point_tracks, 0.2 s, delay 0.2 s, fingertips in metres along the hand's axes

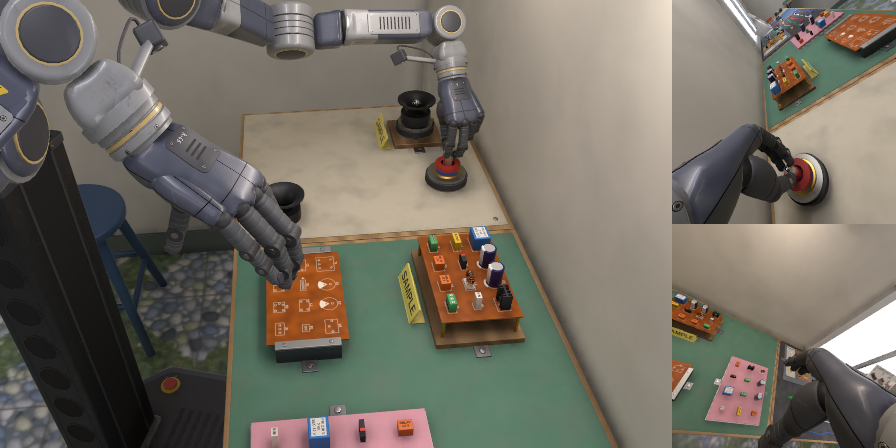R -99 26 604, 2 78 63, 98 12 -17, 96, tips 15 -12 123, 21 106 124, 4 106 125, -13 107 122, -28 104 102. L 226 -150 1281, 2 78 63, -24 -61 76, 7, tips 16 -34 124, 24 -56 125, 6 -57 125, -10 -43 56, -22 -42 51. Base. Camera 777, -2 -77 -63
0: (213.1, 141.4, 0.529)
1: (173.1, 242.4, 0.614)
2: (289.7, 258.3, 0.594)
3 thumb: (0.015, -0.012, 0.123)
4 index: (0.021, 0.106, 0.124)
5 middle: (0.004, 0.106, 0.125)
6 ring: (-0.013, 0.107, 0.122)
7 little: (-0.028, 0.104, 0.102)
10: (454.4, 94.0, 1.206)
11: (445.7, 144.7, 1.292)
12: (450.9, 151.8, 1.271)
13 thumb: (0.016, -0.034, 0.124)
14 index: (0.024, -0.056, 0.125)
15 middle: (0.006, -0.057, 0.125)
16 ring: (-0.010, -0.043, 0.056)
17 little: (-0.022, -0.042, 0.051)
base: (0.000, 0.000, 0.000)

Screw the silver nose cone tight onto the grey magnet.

0: (214.7, 141.4, 0.529)
1: (174.5, 242.4, 0.615)
2: (291.2, 258.3, 0.595)
10: (455.1, 94.0, 1.206)
11: (443.1, 144.3, 1.292)
12: (453.8, 151.8, 1.271)
13 thumb: (0.016, -0.031, 0.124)
14 index: (0.024, -0.060, 0.125)
15 middle: (0.006, -0.061, 0.125)
16 ring: (-0.010, -0.042, 0.056)
17 little: (-0.021, -0.042, 0.051)
